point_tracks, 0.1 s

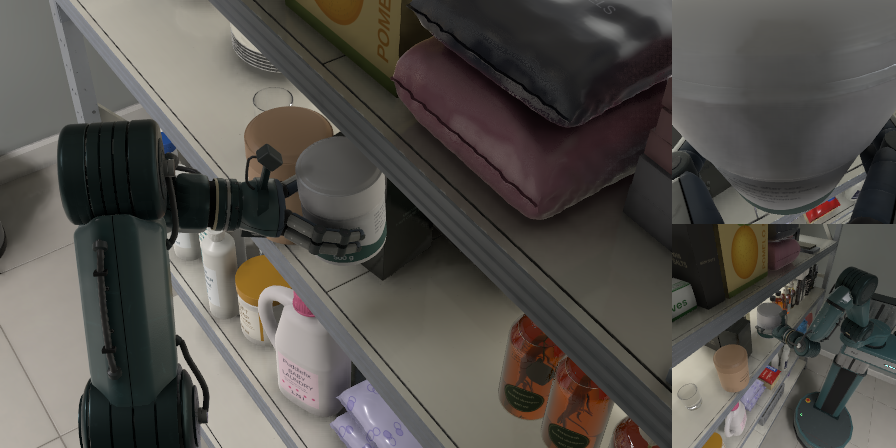R 10 -16 1190, 97 4 25, 15 70 -70, 86, tips 0 -51 122, 10 49 123, -10 49 123. Camera 1034, 0 -70 -71
0: (241.2, 204.6, 1.160)
1: (336.4, 178.4, 1.227)
2: (351.0, 241.4, 1.153)
3: (0.000, -0.051, 0.122)
4: (0.010, 0.049, 0.123)
5: (-0.010, 0.049, 0.123)

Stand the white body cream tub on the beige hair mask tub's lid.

0: (213.0, 178.6, 1.151)
1: (305.1, 152.9, 1.222)
2: (324.0, 204.5, 1.160)
3: (0.000, -0.020, 0.121)
4: (0.010, 0.023, 0.122)
5: (-0.010, 0.023, 0.122)
